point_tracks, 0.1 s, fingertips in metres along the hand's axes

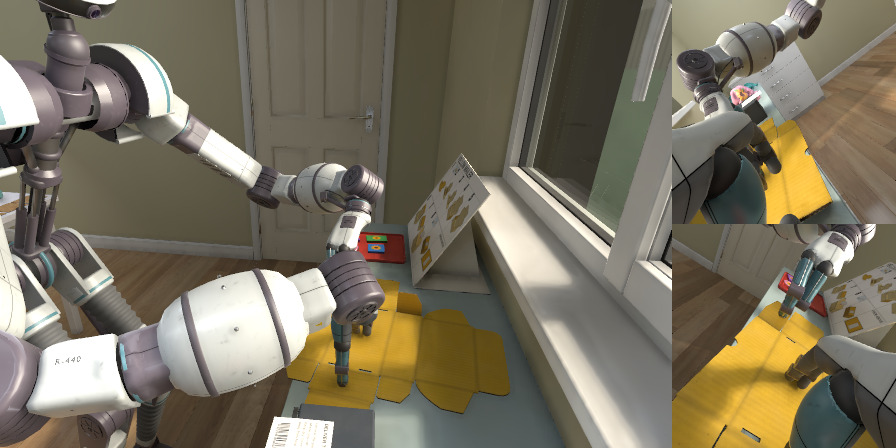R 31 246 776, 1 91 41, 26 -40 88, 119, tips 22 -13 150, 30 130 154, 6 130 155. L 8 139 937, -5 98 20, 23 -18 96, 34, tips 23 -22 141, 23 -98 144, 8 -54 93. Base. Camera 1346, 1 -92 -39
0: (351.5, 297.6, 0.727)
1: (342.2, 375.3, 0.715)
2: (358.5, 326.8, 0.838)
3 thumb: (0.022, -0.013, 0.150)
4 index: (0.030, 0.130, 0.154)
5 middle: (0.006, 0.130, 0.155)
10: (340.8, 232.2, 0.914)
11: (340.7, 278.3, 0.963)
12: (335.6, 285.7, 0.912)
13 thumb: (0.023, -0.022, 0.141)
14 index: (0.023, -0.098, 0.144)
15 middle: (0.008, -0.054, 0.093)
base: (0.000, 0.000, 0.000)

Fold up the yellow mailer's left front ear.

0: (352.6, 306.0, 0.738)
1: (342.3, 380.8, 0.727)
2: (357.6, 337.2, 0.841)
3 thumb: (0.023, -0.008, 0.151)
5 middle: (0.004, 0.129, 0.156)
10: (345.0, 234.6, 0.941)
11: (344.2, 279.7, 0.989)
12: (339.5, 286.5, 0.938)
13 thumb: (0.023, -0.023, 0.140)
14 index: (0.023, -0.098, 0.143)
base: (0.000, 0.000, 0.001)
